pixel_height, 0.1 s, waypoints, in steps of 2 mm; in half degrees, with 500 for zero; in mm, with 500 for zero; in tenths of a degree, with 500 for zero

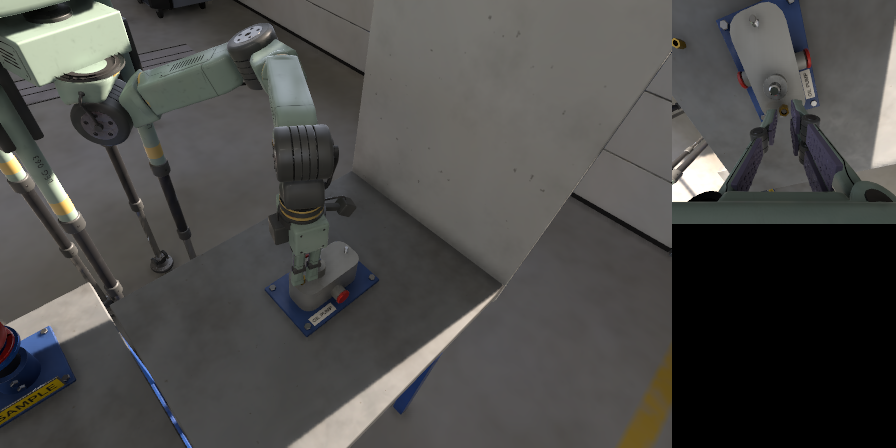R -21 552 393, 0 100 0, 41 0 -91, 17. Base. Camera 1501, 5 74 67, 100 -7 0

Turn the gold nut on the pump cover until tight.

R300268473500471500500 B500500500
